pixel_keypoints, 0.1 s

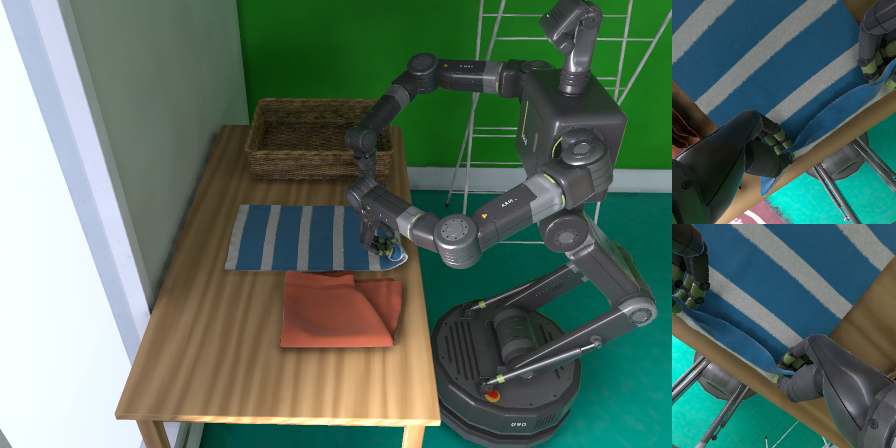R 161 -65 1757, 79 53 31, -61 67 42, 1, tips 17 42 122, 21 59 125, 4 57 125, -13 53 122, -27 55 109. L 157 50 1611, 79 44 43, 61 -55 -57, 2, tips 18 -40 124, 22 -58 125, 4 -55 125, -12 -51 122, -27 -53 110. Base. Camera 1080, 0 -78 -62

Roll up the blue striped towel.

R521433499552464501549468498t498495501i499499499m500502499r500507500l500506500 L522496499556523501553526498t497501499i499500500m500497500r500492500l500494500 B500500500
